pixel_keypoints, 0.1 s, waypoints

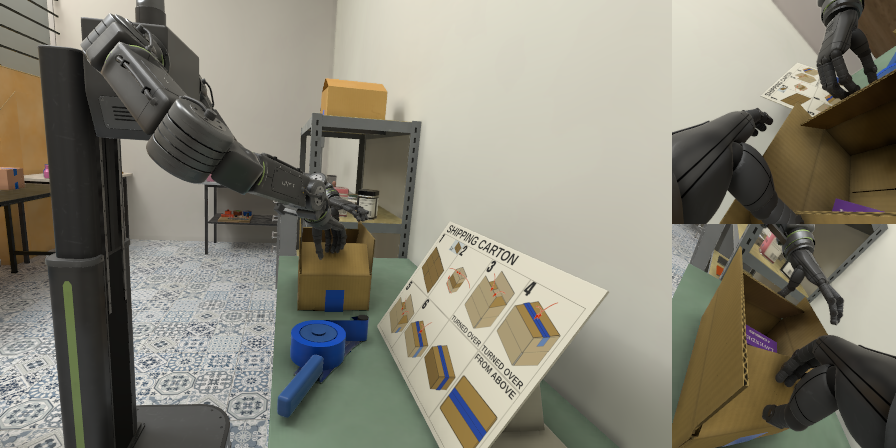R -28 70 920, 2 94 34, 47 -31 83, 28, tips 12 18 105, 17 57 105, 3 61 105, -11 61 102, -23 63 92. L 30 17 1075, 24 95 -18, -58 29 76, 81, tips 10 31 88, 18 -110 90, 3 -111 91, -10 -111 88, -26 -105 70. Base. Camera 1165, 6 -98 -20

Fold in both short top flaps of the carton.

R489485550481557523491548534t500500500i501507501m500500500r500500500l500501500 L504472465499534481513531464t505500501i500500500m500501501r500500500l500500500 B500500500
